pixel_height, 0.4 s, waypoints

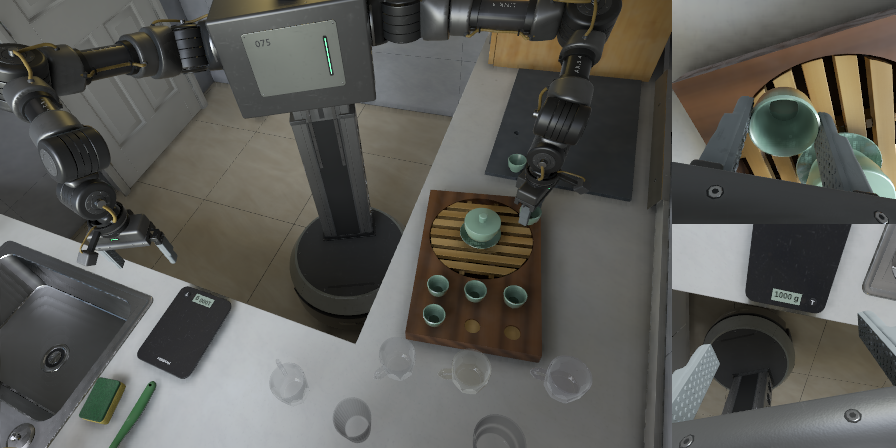R -524 713 517, 0 100 0, -100 0 -1, 110. L 335 896 681, 0 100 0, -70 0 -71, 47. Base. Camera 1010, -12 78 61, 99 16 0

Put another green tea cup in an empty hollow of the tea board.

R144258297500500500500 L504255124500500500498 B500500500
